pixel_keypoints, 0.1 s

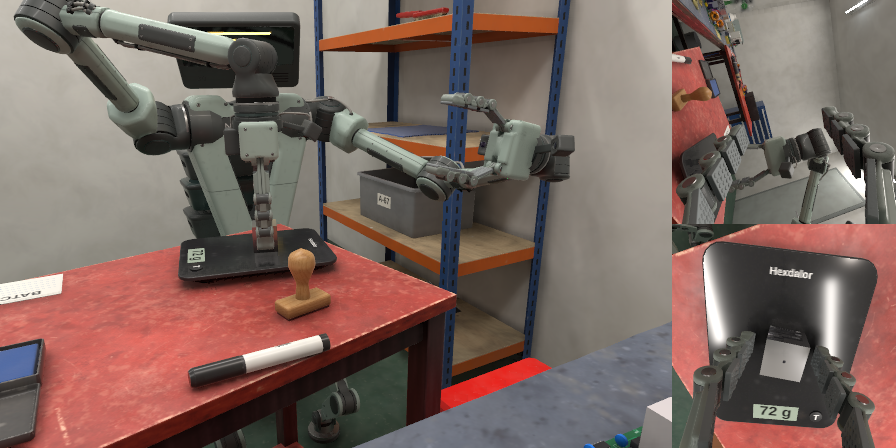R -108 9 719, 2 96 28, 17 28 -95, 63. L 149 -119 643, -84 -5 -54, 18 -96 -19, 80. Camera 978, -2 -96 -28

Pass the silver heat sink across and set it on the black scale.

R422369493426476510429505473 L666386500
